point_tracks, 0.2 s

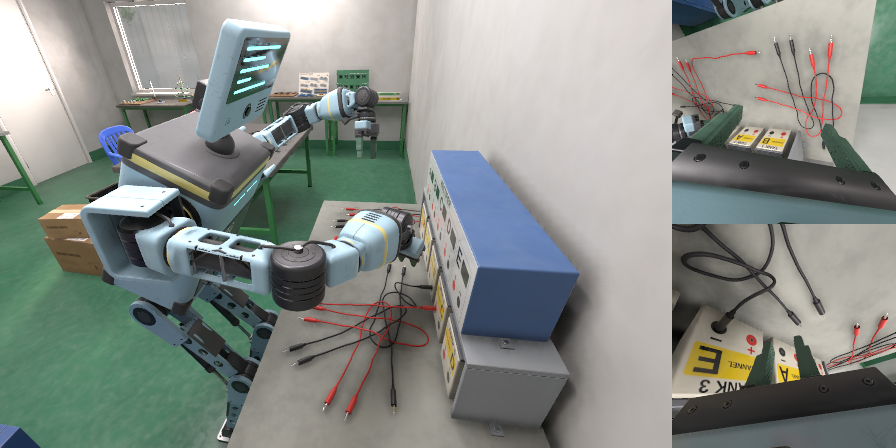R 213 106 916, 34 52 78, -78 -31 54, 28. L 117 -261 1178, 2 98 18, 50 -17 85, 110. Base. Camera 1444, -3 -86 -51
0: (399.7, 239.4, 0.822)
1: (414.4, 261.8, 0.903)
2: (399.5, 255.8, 0.929)
10: (365.8, 121.7, 1.156)
11: (372.7, 154.9, 1.233)
12: (358.3, 154.2, 1.123)
base: (0.000, 0.000, 0.000)

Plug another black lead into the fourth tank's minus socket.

0: (401.6, 237.6, 0.848)
1: (411.8, 257.2, 0.939)
2: (396.2, 253.3, 0.958)
10: (365.9, 121.5, 1.155)
11: (372.7, 154.7, 1.232)
12: (358.4, 154.0, 1.122)
